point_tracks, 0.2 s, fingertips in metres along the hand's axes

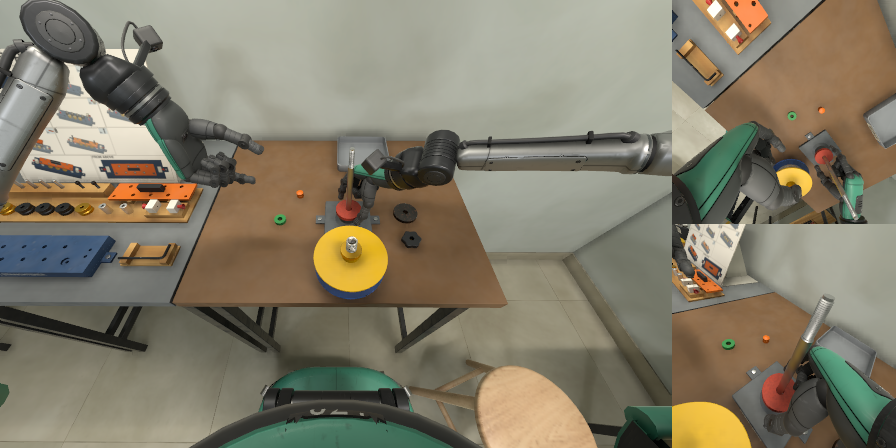R 31 -39 522, -34 68 65, -42 -72 55, 46, tips 16 5 124, 15 88 125, 7 44 70, -10 42 61, -22 39 56. L -144 -100 392, 91 25 34, 42 -55 -72, 35, tips 15 -12 125, 15 -81 126, 6 -44 74, -10 -40 66, -22 -39 60. Base. Head 0 45. Camera 1267, 0 -60 -80
0: (372.4, 159.7, 0.444)
1: (355.6, 216.0, 0.504)
2: (342.4, 196.0, 0.540)
3 thumb: (0.016, 0.005, 0.124)
4 index: (0.015, 0.088, 0.125)
5 middle: (0.007, 0.044, 0.070)
6 ring: (-0.010, 0.042, 0.061)
7 little: (-0.022, 0.039, 0.056)
10: (167.6, 137.2, 0.350)
11: (252.5, 151.1, 0.372)
12: (247.3, 175.2, 0.412)
13 thumb: (0.015, -0.012, 0.125)
14 index: (0.015, -0.081, 0.126)
15 middle: (0.006, -0.044, 0.074)
16 ring: (-0.010, -0.040, 0.066)
17 little: (-0.022, -0.039, 0.060)
base: (0.000, 0.000, 0.000)
head: (0.002, 0.786)

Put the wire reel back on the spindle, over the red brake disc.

0: (372.4, 159.6, 0.444)
1: (355.8, 216.2, 0.503)
2: (342.2, 195.7, 0.540)
3 thumb: (0.015, 0.004, 0.124)
4 index: (0.015, 0.089, 0.125)
5 middle: (0.007, 0.044, 0.073)
6 ring: (-0.010, 0.042, 0.062)
7 little: (-0.021, 0.039, 0.059)
10: (167.5, 137.7, 0.350)
11: (252.4, 151.6, 0.372)
12: (247.2, 175.6, 0.412)
13 thumb: (0.014, -0.013, 0.124)
14 index: (0.015, -0.082, 0.126)
17 little: (-0.021, -0.039, 0.060)
head: (0.001, 0.784)
